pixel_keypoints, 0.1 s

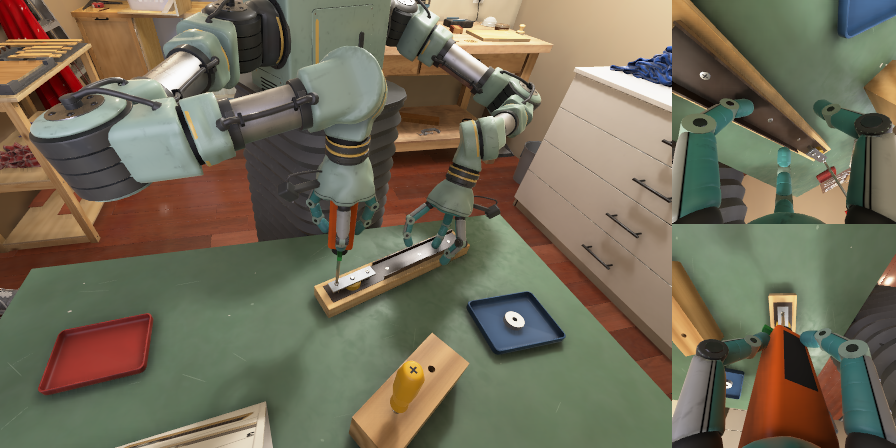R 9 15 542, -4 74 67, 2 -67 74, 41, tips 0 -26 144, 25 15 145, -26 14 146. L 205 51 702, -29 89 35, 41 44 -80, 76, tips 0 46 146, 40 -24 147, -40 -23 146. Base. Camera 558, 4 -75 -66

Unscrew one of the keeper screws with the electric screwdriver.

R508424502504527513504500492t500523489i468482482m533482480 L615460509609556501577517515t500501500i517491500m500500500 B500500500
